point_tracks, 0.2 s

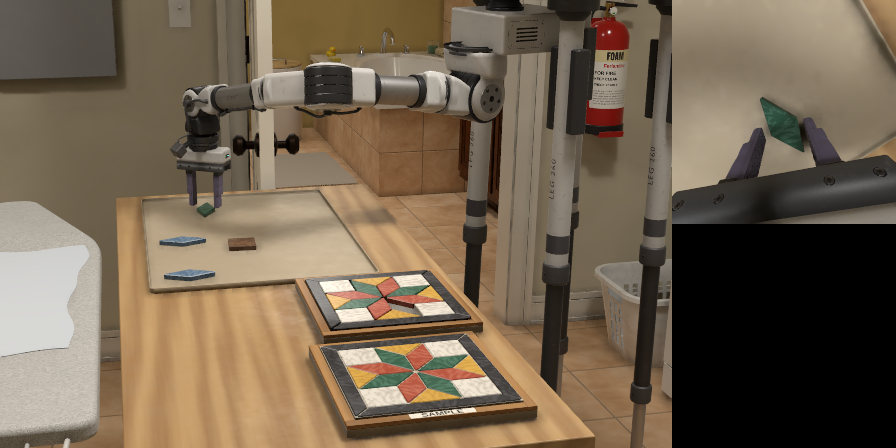R -290 -52 2297, 0 95 30, -95 -10 31, 49. Base. Camera 655, 0 -96 -29
0: (202.4, 147.1, 2.261)
1: (218.6, 201.2, 2.286)
2: (190.5, 198.4, 2.308)
base: (0.000, 0.000, 0.000)

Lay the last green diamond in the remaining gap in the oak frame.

0: (202.6, 150.3, 2.263)
1: (218.7, 204.3, 2.288)
2: (190.6, 201.5, 2.310)
